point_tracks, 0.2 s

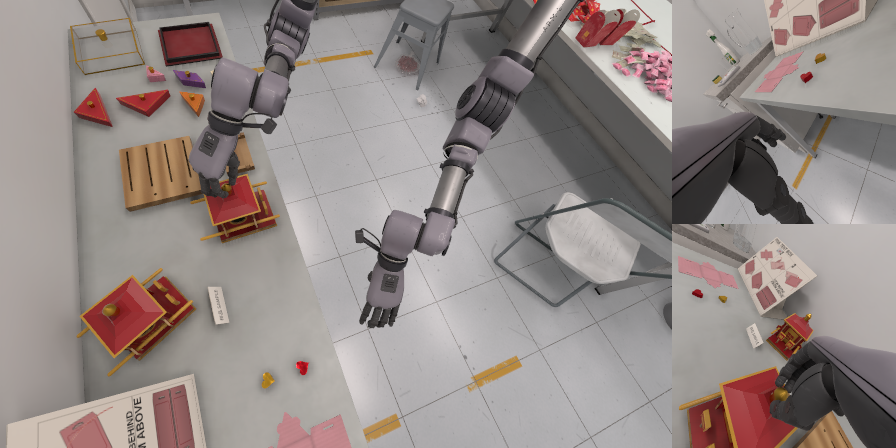R -246 -85 685, -11 43 90, -50 76 -42, 18, tips 15 30 124, 22 63 125, 5 64 126, -12 43 56, -28 40 51. L 84 185 762, -10 42 90, 16 -89 43, 96, tips 15 12 123, 26 -105 124, 5 -106 125, -16 -106 122, -40 -102 103. Base. Camera 1570, 10 -42 -90
0: (212.1, 151.0, 0.577)
1: (231.2, 179.4, 0.693)
2: (220.1, 191.4, 0.677)
3: (0.015, 0.030, 0.124)
4: (0.022, 0.063, 0.125)
5: (0.005, 0.064, 0.126)
6: (-0.012, 0.043, 0.056)
7: (-0.028, 0.040, 0.051)
10: (379.9, 285.4, 0.654)
11: (371.2, 274.6, 0.787)
12: (365.8, 320.5, 0.737)
13: (0.015, 0.012, 0.123)
14: (0.026, -0.105, 0.124)
15: (0.005, -0.106, 0.125)
16: (-0.016, -0.106, 0.122)
17: (-0.040, -0.102, 0.103)
base: (0.000, 0.000, 0.000)

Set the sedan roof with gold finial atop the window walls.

0: (209.9, 143.9, 0.559)
1: (230.7, 173.4, 0.676)
2: (217.4, 187.5, 0.657)
3: (0.015, 0.025, 0.124)
4: (0.022, 0.067, 0.125)
5: (0.005, 0.068, 0.126)
6: (-0.012, 0.042, 0.056)
7: (-0.027, 0.039, 0.051)
10: (379.9, 285.5, 0.654)
11: (371.2, 274.6, 0.787)
12: (365.8, 320.6, 0.737)
